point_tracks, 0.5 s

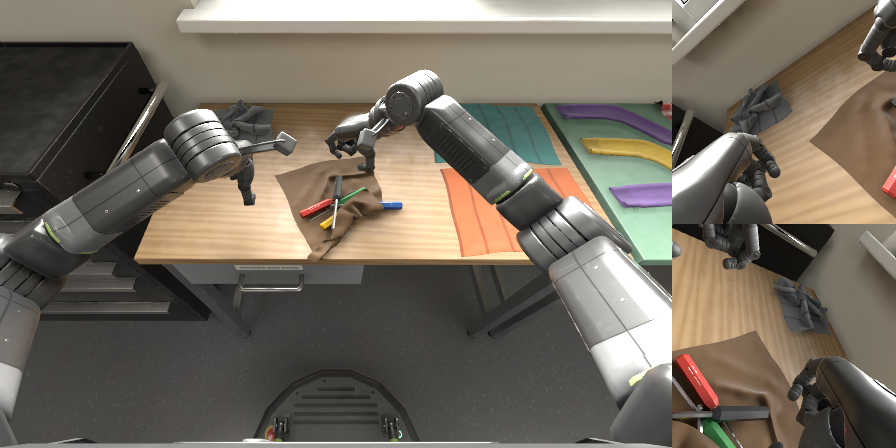R 31 -133 664, 0 57 82, -79 -51 34, 28, tips 17 18 107, 16 78 109, 6 44 74, -10 40 66, -21 39 60. L -169 -76 600, 1 56 83, 17 82 -55, 31, tips 16 -14 111, 16 -76 109, 6 -43 74, -10 -40 66, -21 -39 60. Base. Head 0 52. Camera 1337, 0 -56 -83
0: (351.8, 117.2, 0.565)
1: (357.9, 168.2, 0.655)
2: (340.6, 158.7, 0.672)
3: (0.017, 0.018, 0.107)
4: (0.016, 0.078, 0.109)
5: (0.006, 0.044, 0.074)
6: (-0.010, 0.040, 0.066)
7: (-0.021, 0.039, 0.060)
10: (233.9, 137.7, 0.501)
11: (251.1, 194.9, 0.586)
12: (250.9, 176.0, 0.614)
13: (0.016, -0.014, 0.111)
14: (0.016, -0.076, 0.109)
15: (0.006, -0.043, 0.074)
16: (-0.010, -0.040, 0.066)
17: (-0.021, -0.039, 0.060)
base: (0.000, 0.000, 0.000)
head: (0.000, 0.907)

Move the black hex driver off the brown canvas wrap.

0: (345.3, 121.7, 0.564)
1: (351.5, 169.5, 0.659)
2: (335.2, 164.6, 0.667)
3: (0.017, 0.023, 0.106)
4: (0.017, 0.069, 0.108)
10: (233.9, 137.7, 0.501)
11: (251.1, 192.7, 0.589)
12: (250.9, 178.0, 0.611)
13: (0.016, -0.023, 0.106)
14: (0.017, -0.069, 0.108)
15: (0.006, -0.043, 0.075)
16: (-0.010, -0.040, 0.067)
head: (-0.002, 0.906)
